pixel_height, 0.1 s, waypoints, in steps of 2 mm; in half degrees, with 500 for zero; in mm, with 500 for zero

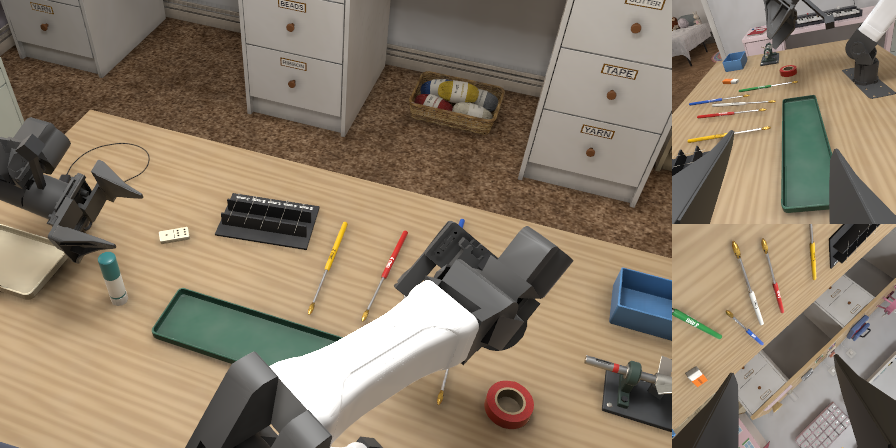R 129 687 547, -9 56 82, -78 -55 30, 75. L -272 668 661, 93 19 -30, -35 36 -86, 75. Camera 1642, 2 71 70, 100 -2 0

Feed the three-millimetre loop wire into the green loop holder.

R415290469476494493500 L126186504521501500500
